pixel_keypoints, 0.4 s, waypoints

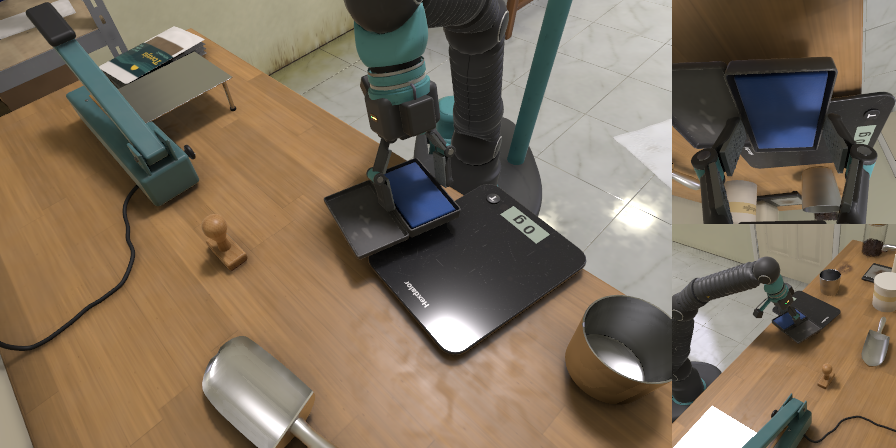R 102 -45 559, 23 82 52, 91 -37 18, 71. Camera 1376, -11 -63 -77

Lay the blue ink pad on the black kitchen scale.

R622360412607521418661475426
